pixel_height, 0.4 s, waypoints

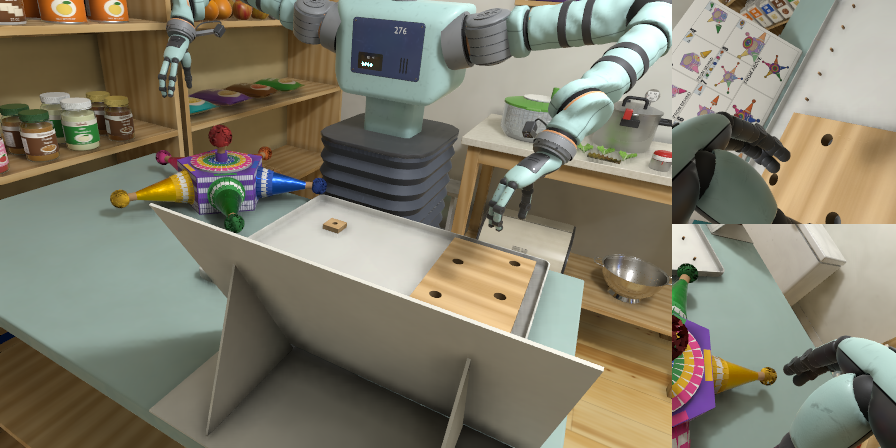R -352 222 1082, -2 100 2, -18 2 -98, 81, tips 13 -10 103, 18 89 104, 3 89 105. L 309 316 678, 0 100 -1, 83 0 56, 60, tips 13 -3 105, 17 -75 105, 3 -75 105. Base. Camera 470, 3 45 89, 100 -6 0

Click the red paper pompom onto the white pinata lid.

done
